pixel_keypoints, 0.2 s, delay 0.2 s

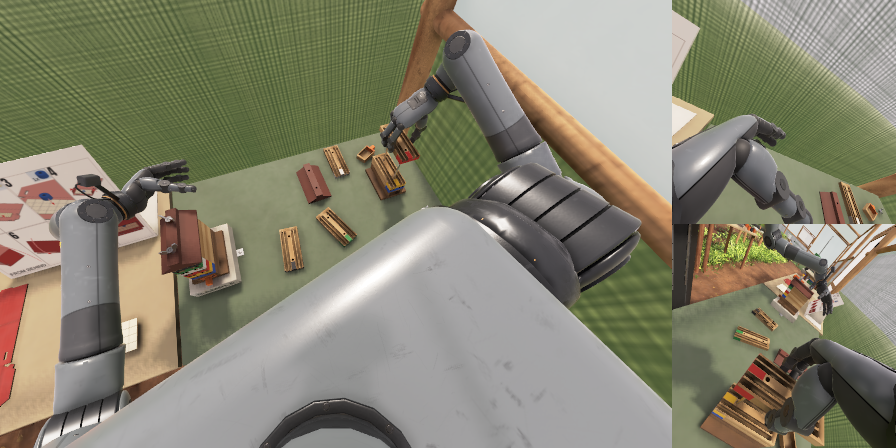R 186 -233 641, -1 41 91, -94 30 -14, 53, tips 17 11 123, 27 81 124, 6 81 124, -13 42 56. L -392 -123 586, 80 -24 55, 56 61 -56, 96, tips 17 13 122, 29 -106 123, 6 -107 125, -18 -107 121. Base. Camera 692, 0 -42 -91

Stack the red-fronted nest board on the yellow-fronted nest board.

R576326513572376510553383513t501514499i499494499m500493498r500500500 L290438500 B500500500
